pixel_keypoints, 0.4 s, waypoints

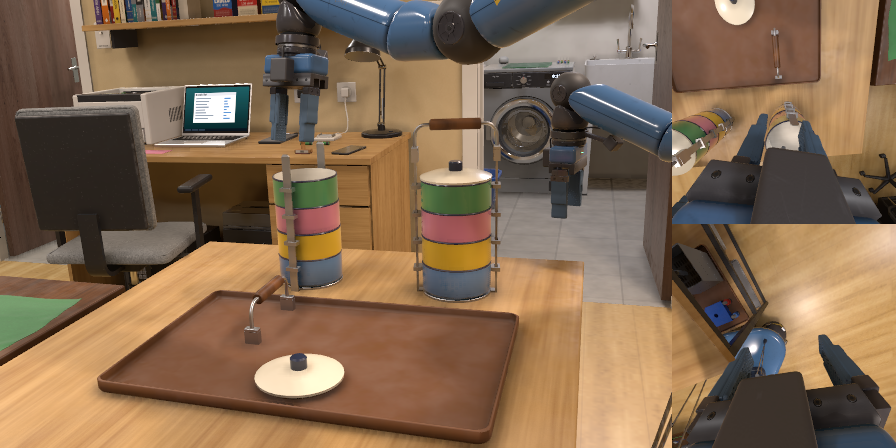R 458 -36 1422, 5 96 27, 54 -25 81, 94. L -70 -144 1149, -6 99 9, -83 -10 55, 46. Base. Camera 436, -5 -96 -27

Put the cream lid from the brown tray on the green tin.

R730382500 L452334391431454405455464388 B500500500
